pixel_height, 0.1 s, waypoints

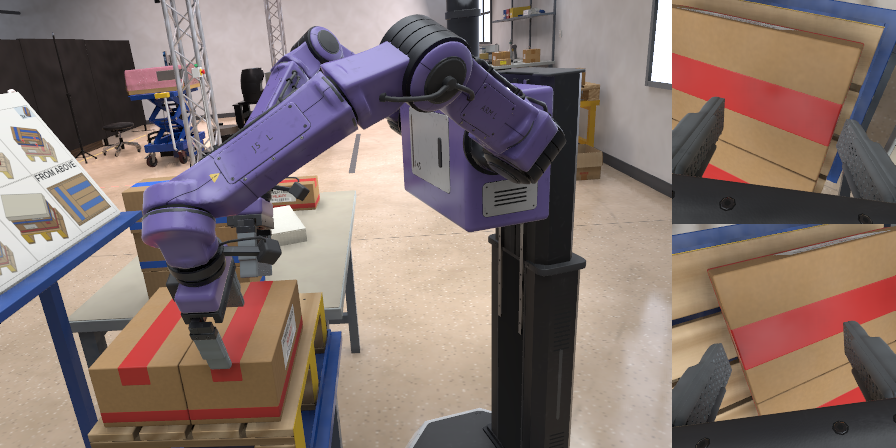R -173 355 842, -3 92 -39, -6 -39 -92, 94. L -188 357 645, 3 92 39, -7 39 -92, 94. Base. Camera 565, -3 32 95, 100 9 0

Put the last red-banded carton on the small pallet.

R254232277500499500500 L218283276500498500500 B500500500
